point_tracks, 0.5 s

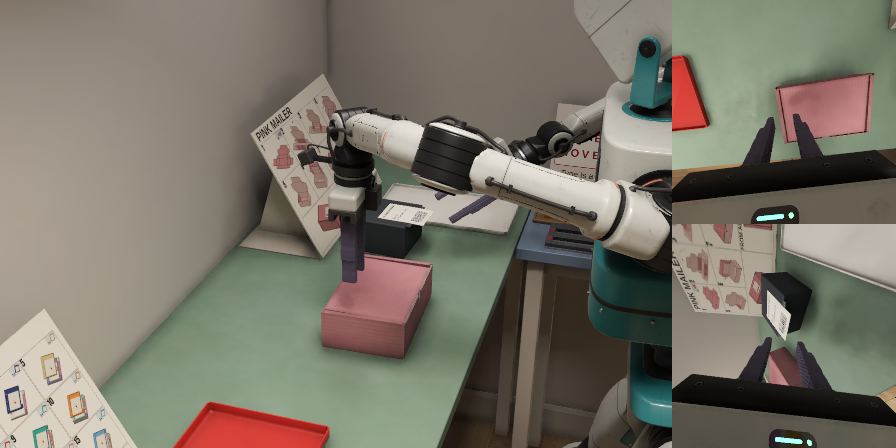R 232 -36 2017, -84 53 6, 54 83 16, 46. L 30 77 1672, 1 90 44, 30 -42 85, 34. Base. Camera 969, -1 -90 -44
0: (496.5, 174.3, 2.010)
1: (438.9, 192.2, 2.011)
2: (455.3, 218.6, 2.022)
10: (352.3, 204.7, 1.619)
11: (356.9, 260.9, 1.695)
12: (347.9, 275.5, 1.649)
base: (0.000, 0.000, 0.000)

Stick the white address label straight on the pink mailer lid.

0: (479.2, 177.2, 2.032)
1: (422.2, 195.0, 2.033)
2: (438.5, 221.0, 2.044)
10: (352.2, 204.9, 1.619)
11: (356.9, 261.0, 1.695)
12: (347.9, 275.6, 1.649)
